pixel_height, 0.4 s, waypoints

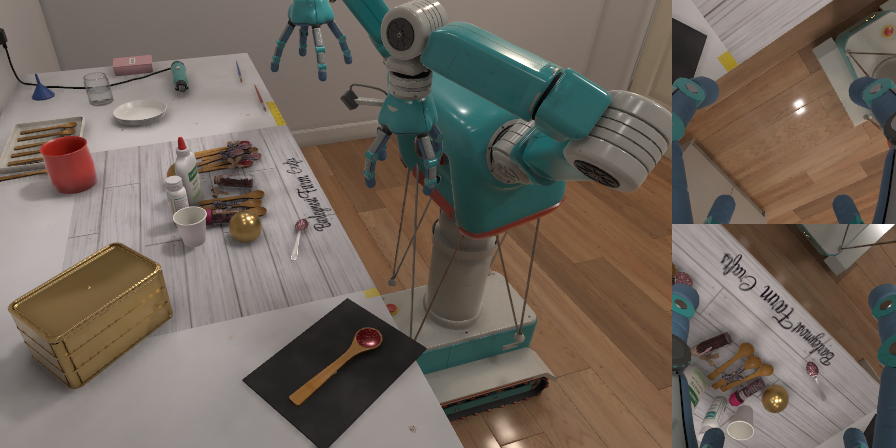R -47 332 993, 0 100 0, 30 0 -95, 126, tips 0 -73 123, 72 0 123, 0 72 123, -72 0 123. L 104 406 707, 1 100 0, -50 0 87, 106, tips 0 60 123, 60 0 123, 0 -60 123, -60 0 123. Camera 599, 0 58 81, 100 0 0

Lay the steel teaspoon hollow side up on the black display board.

R312042268500500500500 L367179167500434500475t500490500i482500500m500518500r518500500
